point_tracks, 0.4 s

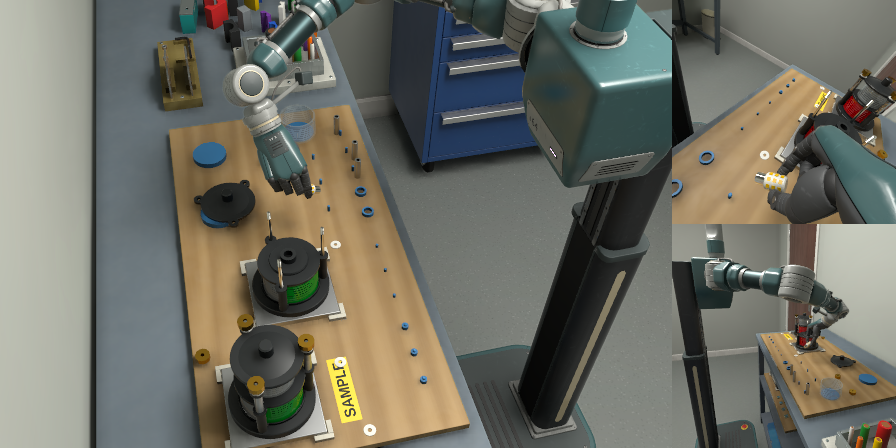R -60 -68 1397, 25 58 78, 37 69 -63, 7, tips 16 30 125, 15 61 126, 6 44 65, -10 41 58, -22 41 52. Base. Camera 1088, 0 -68 -73
0: (284.2, 145.3, 1.304)
1: (301.2, 182.3, 1.405)
2: (306.0, 191.6, 1.388)
3: (0.016, 0.030, 0.125)
4: (0.015, 0.061, 0.126)
5: (0.006, 0.044, 0.065)
6: (-0.010, 0.041, 0.058)
7: (-0.022, 0.041, 0.052)
base: (0.000, 0.000, 0.000)

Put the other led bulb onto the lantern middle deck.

0: (298.3, 140.8, 1.257)
1: (298.3, 187.0, 1.352)
2: (301.6, 194.4, 1.339)
3: (0.016, 0.038, 0.123)
4: (0.017, 0.053, 0.124)
6: (-0.010, 0.042, 0.058)
7: (-0.021, 0.041, 0.053)
